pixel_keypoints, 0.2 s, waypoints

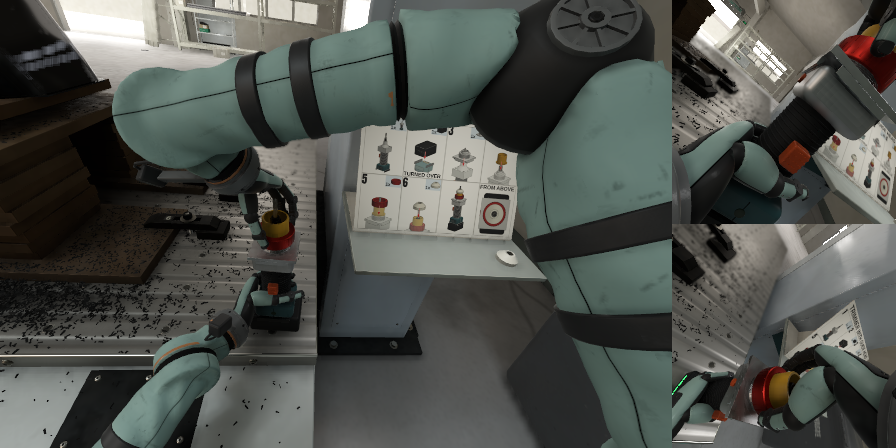R -93 8 401, 15 86 49, 37 -51 78, 50, tips 12 7 104, 18 70 105, 3 70 105. L -81 109 491, 92 -14 38, 38 58 -72, 21, tips 11 -11 107, 21 -48 99, 4 -41 99. Base. Head -24 20. Camera 484, 12 -80 -59

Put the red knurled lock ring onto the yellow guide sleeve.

R415391505427523515449494490t499499500 L388608498458592510454577488t500482499i497512495m500509494 B500500500
